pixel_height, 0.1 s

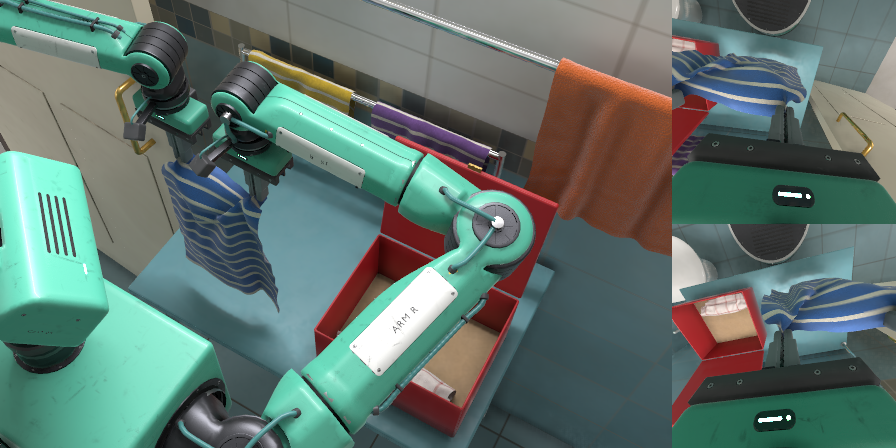R -135 932 717, -1 100 0, -85 -1 53, 2. L -263 932 796, 0 100 0, -85 0 53, 2. Base. Camera 1328, -1 82 57, 100 1 0

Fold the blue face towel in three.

R258190396500500499498 L182151396500500501498 B500500500
